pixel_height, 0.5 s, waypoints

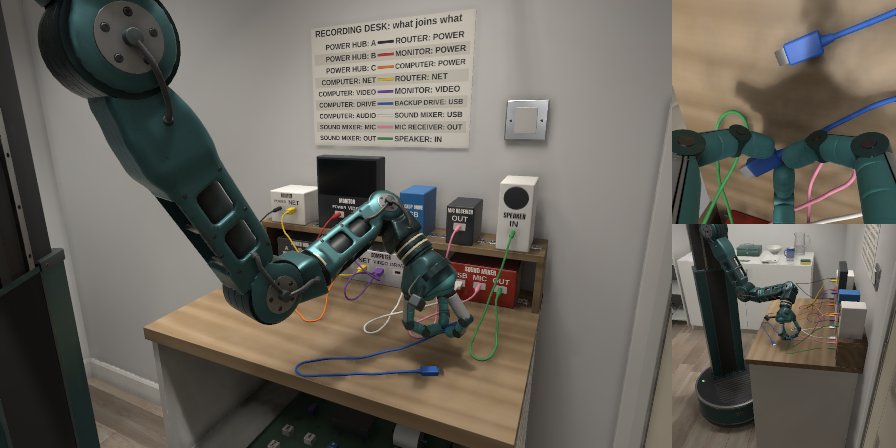R 182 395 702, 27 96 4, -59 14 79, 13, tips 0 -18 137, 7 4 131, -15 9 137. Base. Camera 430, -1 26 97, 100 2 0

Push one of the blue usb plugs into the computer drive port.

R431322058500487500487t500507495i500500500m511493493 B500500500
